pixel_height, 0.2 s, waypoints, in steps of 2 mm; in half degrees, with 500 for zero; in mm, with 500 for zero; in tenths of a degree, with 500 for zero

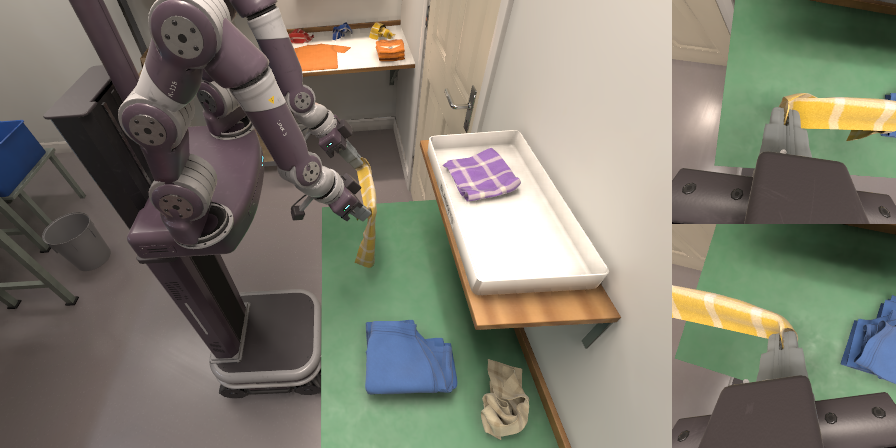R 18 602 591, 51 82 25, 44 0 -90, 3. L 11 600 778, 56 83 -3, -4 -1 -100, 3. Base. Camera 1653, -5 73 68, 100 7 0

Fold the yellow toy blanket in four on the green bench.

R362212526499482500501 L355160527500499500502 B500500500
